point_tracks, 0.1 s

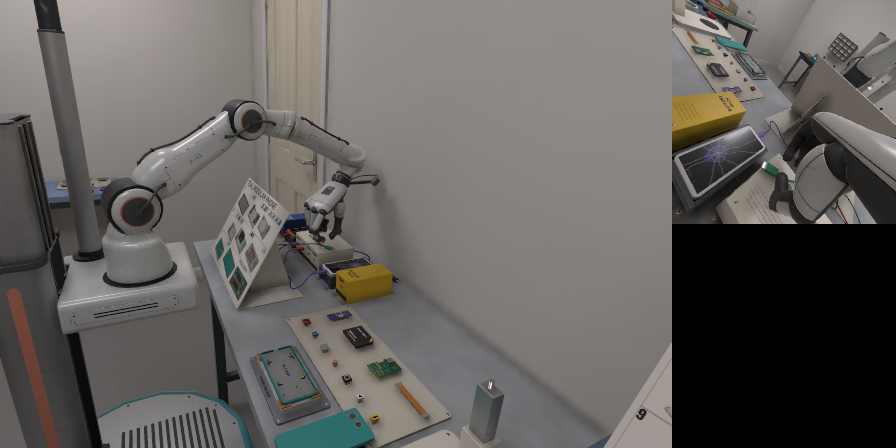R -32 56 1303, -6 95 30, -65 19 -73, 11, tips 24 44 154, 25 90 157, 9 62 106, -14 57 94, -30 56 84. Base. Camera 590, 4 -94 -33
0: (327.4, 204.8, 1.266)
1: (328.5, 239.0, 1.314)
2: (322.3, 241.0, 1.291)
3: (0.024, 0.044, 0.154)
4: (0.025, 0.090, 0.157)
5: (0.009, 0.062, 0.106)
6: (-0.014, 0.057, 0.094)
7: (-0.030, 0.056, 0.084)
base: (0.000, 0.000, 0.000)

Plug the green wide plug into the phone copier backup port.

0: (327.9, 209.3, 1.271)
1: (329.0, 243.2, 1.318)
2: (322.7, 245.3, 1.296)
3: (0.025, 0.044, 0.154)
4: (0.025, 0.089, 0.156)
6: (-0.014, 0.058, 0.094)
